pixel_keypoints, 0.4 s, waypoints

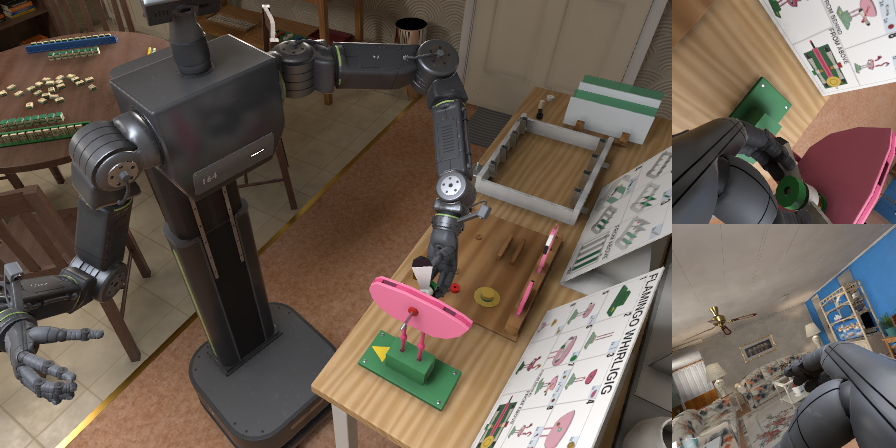R -349 182 689, 98 14 13, 7 40 -91, 81, tips 13 -10 103, 18 89 104, 3 90 105, -11 90 102, -24 88 86. L 185 116 960, -55 60 -58, -28 -79 -55, 34, tips 13 -16 104, 20 -63 105, 6 -63 105, -9 -34 56, -18 -33 50. Base. Camera 981, -4 -71 -70

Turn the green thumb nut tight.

R156680500262662500233732500 L620530499592574502597601497t500496500i500504500m500504500r500500500l500500500 B500500500
